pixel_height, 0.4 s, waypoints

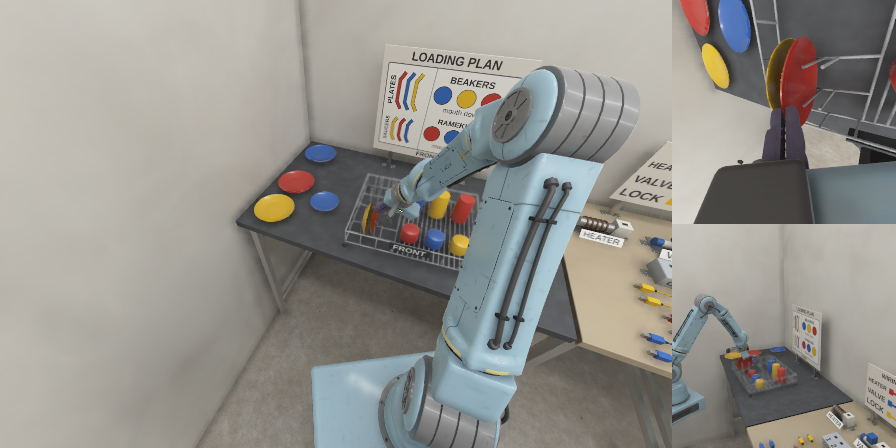R 132 531 555, -46 81 35, 83 54 -16, 2. Base. Camera 679, 0 73 68, 100 0 0

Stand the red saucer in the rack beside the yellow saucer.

R378210134499500495515 B500500500
